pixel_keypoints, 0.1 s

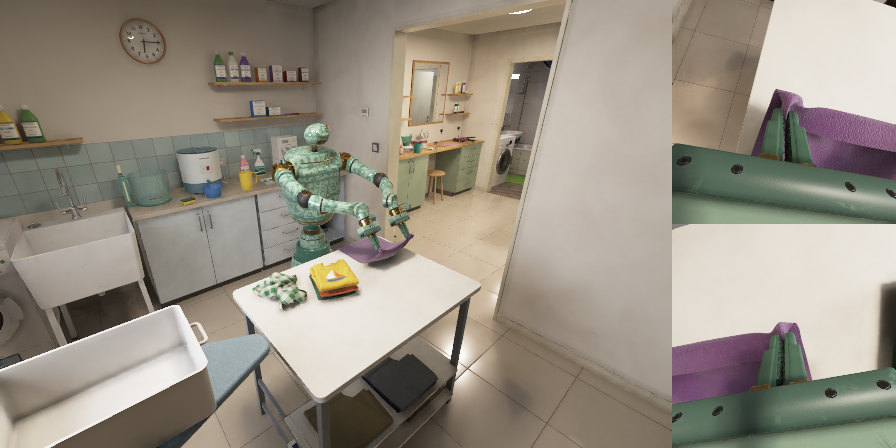R 205 116 1528, 40 90 -17, -78 24 -57, 4. L 381 60 1656, 41 90 -17, -78 25 -57, 4. Base. Camera 1637, -2 -92 -40

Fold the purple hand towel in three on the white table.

R531501498542533495540534500 L560485499569516501571515496 B500500500
